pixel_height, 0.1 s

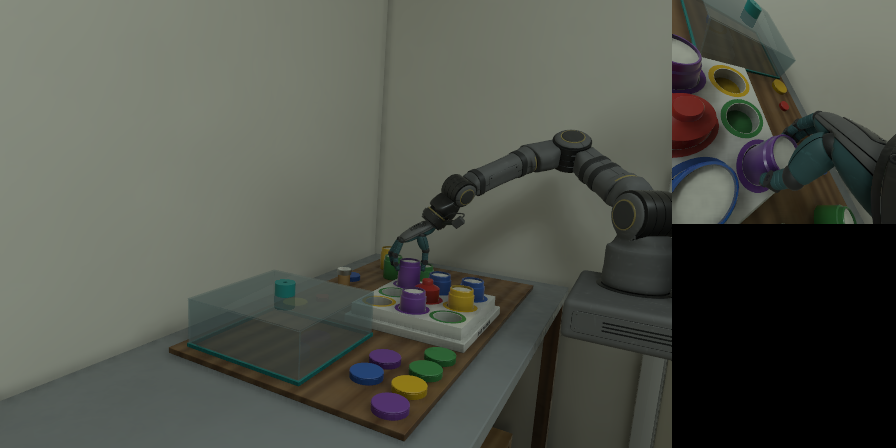R 191 317 1198, 0 100 0, -100 0 4, 47, tips 13 9 105, 18 68 105, 3 69 105. Base. Camera 420, 1 18 98, 100 -4 0

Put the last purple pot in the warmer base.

R408272088500500500486t501522497i499487498m500492498 B500500500
